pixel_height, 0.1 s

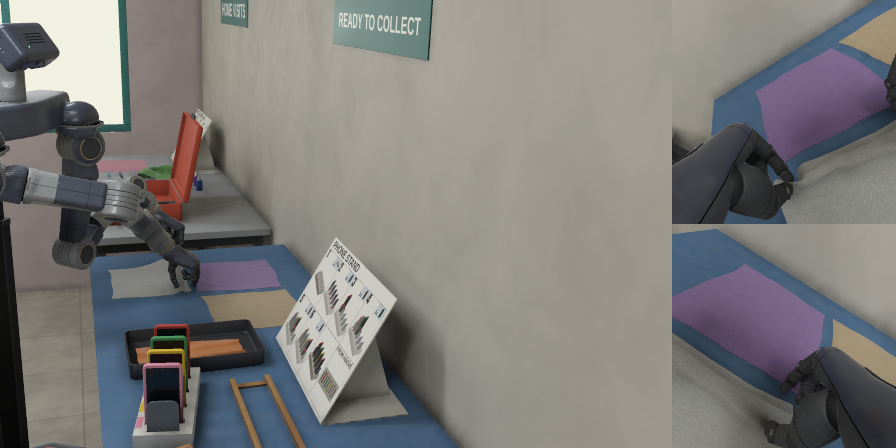R -416 802 2070, -5 99 16, 95 0 31, 20, tips 15 23 125, 15 72 126, 6 44 74, -10 40 66, -21 39 59. L -486 766 2243, 5 98 -17, -95 0 -31, 0, tips 11 -41 123, 17 -51 123, 7 -45 63, -10 -43 56, -22 -42 51. Base. Camera 820, 1 28 96, 100 -4 0

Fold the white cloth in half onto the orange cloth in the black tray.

R184283016500500500499t500500500i501500500m500500500r500500500l500500500 Lt509471485i506526485m500500500r500500500l500500500 B500500500
